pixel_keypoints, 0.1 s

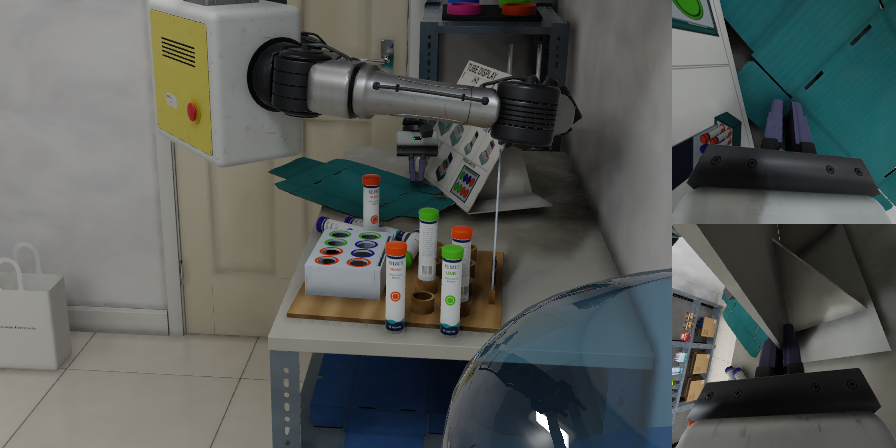R 358 -183 1951, -40 21 89, 88 36 30, 4. L 188 -109 2163, -1 100 -4, -100 -1 6, 8. Base. Camera 1528, 0 -94 -34

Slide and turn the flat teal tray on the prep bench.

R702341500665366501673371500 L578350508571425509579426507 B500500500
